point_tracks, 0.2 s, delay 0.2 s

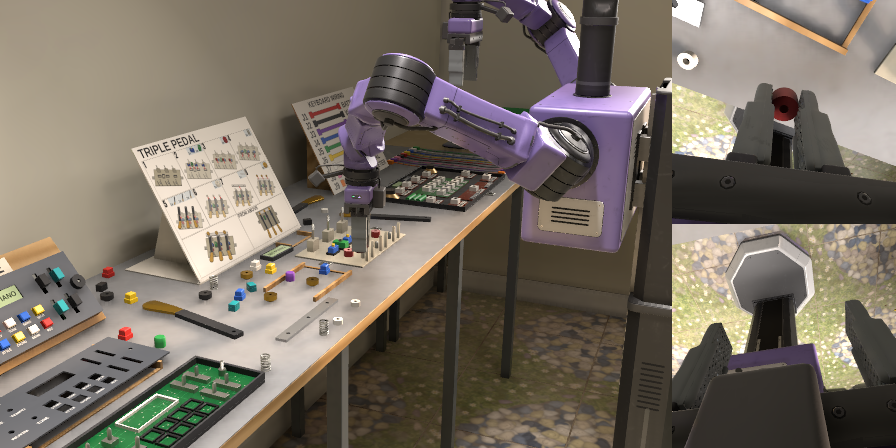R 270 -310 1712, 0 96 30, 43 -27 86, 94. L 48 38 1591, 0 96 30, 21 -29 94, 20. Base. Camera 597, 0 -96 -30
0: (465.0, 18.0, 1.677)
1: (454.3, 79.5, 1.663)
2: (470.1, 73.5, 1.761)
10: (360.2, 183.2, 1.556)
11: (361.4, 239.2, 1.610)
12: (357.8, 245.6, 1.572)
base: (0.000, 0.000, 0.000)

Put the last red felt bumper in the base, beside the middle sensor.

0: (464.8, 18.0, 1.677)
1: (454.2, 79.5, 1.663)
2: (469.9, 73.5, 1.762)
10: (360.9, 167.5, 1.648)
11: (362.9, 221.3, 1.700)
12: (357.9, 226.2, 1.667)
